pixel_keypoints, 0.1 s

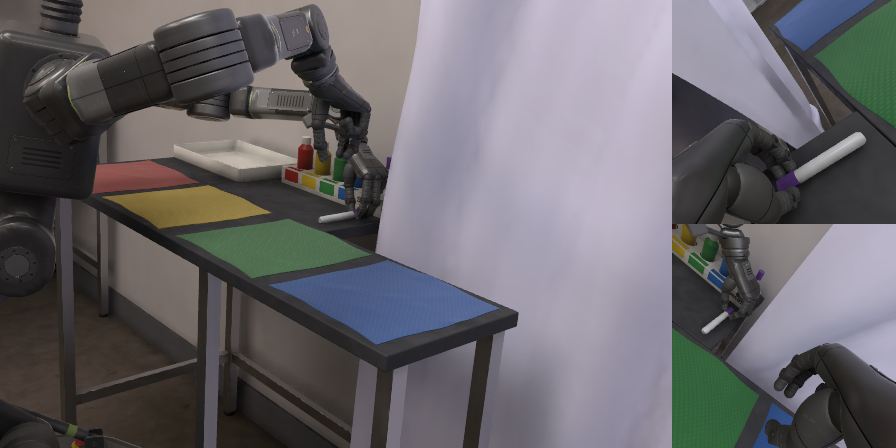R -4 -119 1321, -7 96 29, 71 -15 69, 31, tips 14 24 124, 23 70 125, 7 70 125, -10 40 66, -21 39 59. L 43 -26 1627, -14 96 23, -63 -27 73, 12, tips 15 -33 124, 24 -61 125, 7 -60 125, -10 -42 57, -22 -41 52. Base. Camera 445, 7 -96 -28

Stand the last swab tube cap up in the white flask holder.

R502284500485394499509390501t500500500i500499500m500499500r500500500l500500500 L527390499517475496523478502t501483494i499508497m499509496r499499499l500499499 B500500500
